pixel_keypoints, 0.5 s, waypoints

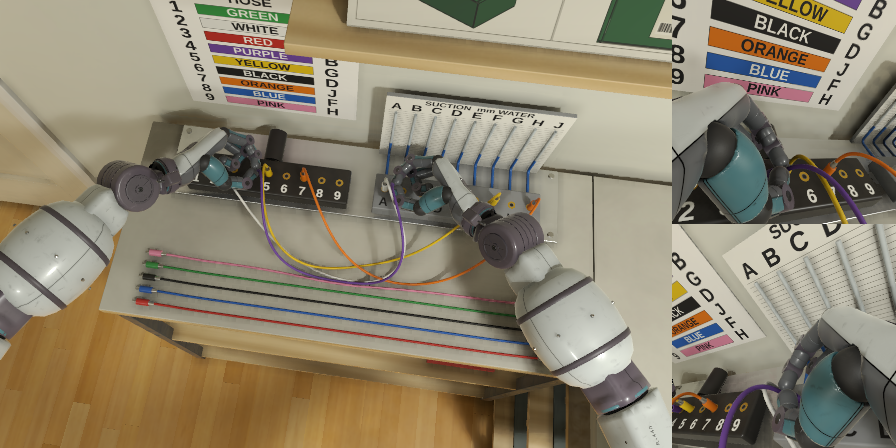R 111 -72 1108, -86 7 50, 15 -91 38, 0, tips 24 49 134, 29 65 136, 9 56 78. L -154 -104 1126, 77 33 54, -15 93 -35, 0, tips 22 -48 135, 28 -65 136, 9 -56 78. Base. Camera 1094, -1 -35 -94

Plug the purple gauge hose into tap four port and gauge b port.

R623429502562448504564430506t504523485i503480486m500501500 L359377510414419504416406504t506476485i505520486m500500500 B501500500
